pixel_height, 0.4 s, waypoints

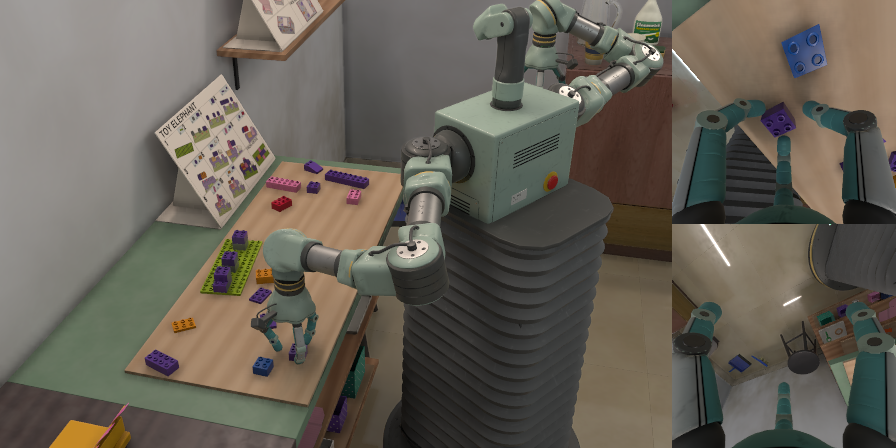R 532 817 1987, 0 100 0, -96 0 -29, 142, tips 0 -82 147, 71 41 147, -71 41 147. L -114 1023 1203, 0 100 0, -98 0 20, 50, tips 0 33 146, 29 -16 146, -29 -17 146. Base. Camera 1056, -1 52 85, 100 3 0

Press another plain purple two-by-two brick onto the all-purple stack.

R536096239 L293346033500499500475t500486500i487506500m512507500 B500500500
